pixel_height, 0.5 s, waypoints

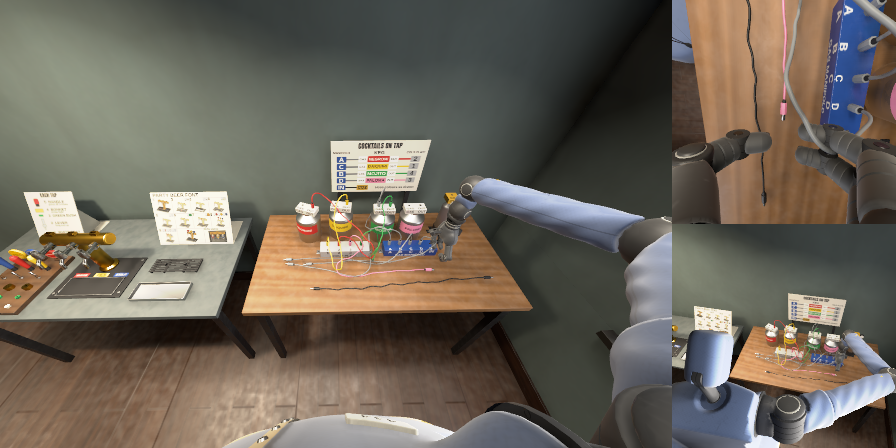R 473 824 655, 1 100 1, 2 -1 100, 28, tips 0 -26 159, 15 25 160, -15 25 160. Base. Camera 971, 0 70 72, 100 0 0

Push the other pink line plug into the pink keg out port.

R445257100499500500499t500500499i500499500m500499500 B500500500
